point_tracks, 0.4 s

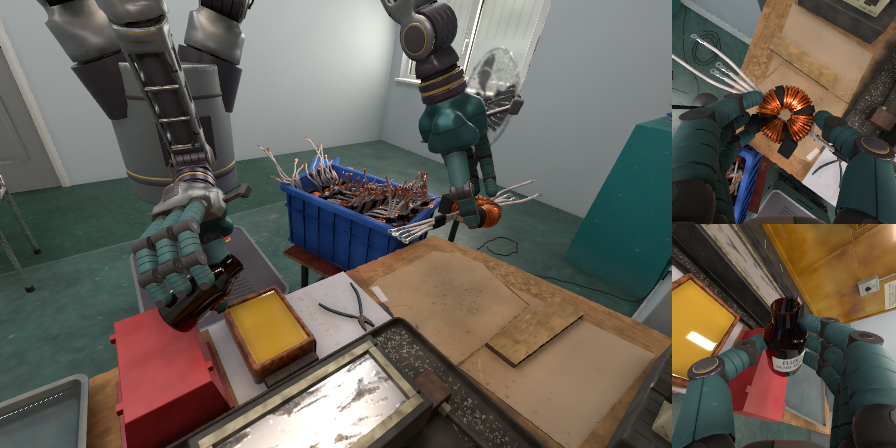R -228 112 516, 31 76 -57, -31 -49 -82, 62, tips 0 -44 231, 37 39 234, 0 46 234, -37 46 234. L 304 -54 677, 41 82 40, -38 55 -75, 113, tips 0 68 232, 37 -47 235, 0 -73 235, -37 -68 235. Camera 558, 6 -86 -51
0: (197.8, 233.9, 0.584)
1: (216.3, 296.1, 0.549)
2: (184.0, 281.1, 0.482)
3: (0.000, -0.044, 0.231)
4: (0.037, 0.039, 0.234)
5: (0.000, 0.046, 0.234)
6: (-0.037, 0.046, 0.234)
10: (458.2, 149.2, 0.630)
11: (469.9, 214.2, 0.628)
12: (472.5, 185.1, 0.727)
13: (0.000, 0.068, 0.232)
14: (0.037, -0.047, 0.235)
15: (0.000, -0.073, 0.235)
16: (-0.037, -0.068, 0.235)

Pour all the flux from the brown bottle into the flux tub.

0: (205.8, 234.7, 0.596)
1: (218.6, 295.9, 0.555)
2: (199.8, 281.4, 0.500)
3: (0.000, -0.026, 0.227)
4: (0.037, 0.029, 0.232)
5: (0.000, 0.037, 0.232)
6: (-0.037, 0.037, 0.232)
10: (458.0, 147.5, 0.628)
11: (470.6, 210.8, 0.631)
12: (472.8, 185.0, 0.719)
13: (0.000, 0.048, 0.230)
14: (0.037, -0.034, 0.233)
15: (0.000, -0.062, 0.234)
16: (-0.037, -0.058, 0.234)
